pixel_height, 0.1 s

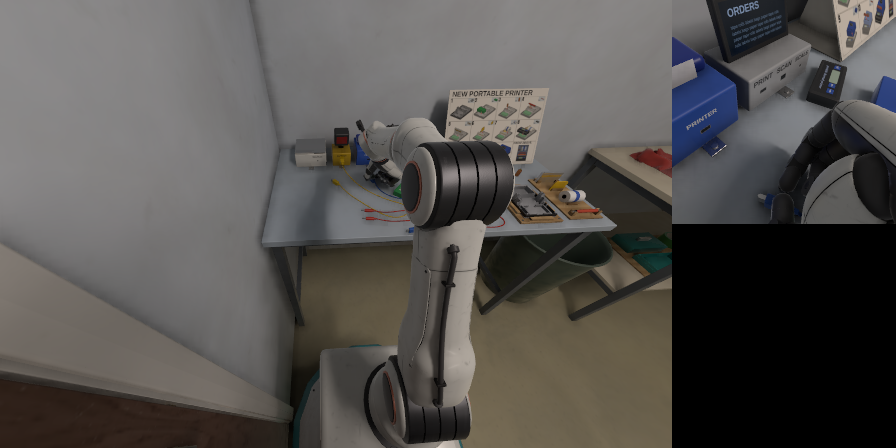R 156 549 762, -28 90 32, 90 14 41, 0, tips 25 54 154, 26 80 157, 8 61 105, -14 57 94, -30 56 84. Base. Camera 562, 0 73 68, 100 0 0

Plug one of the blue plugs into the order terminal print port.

R372178012t499499502i501500500m501500500r500500500l500500500 B500500500
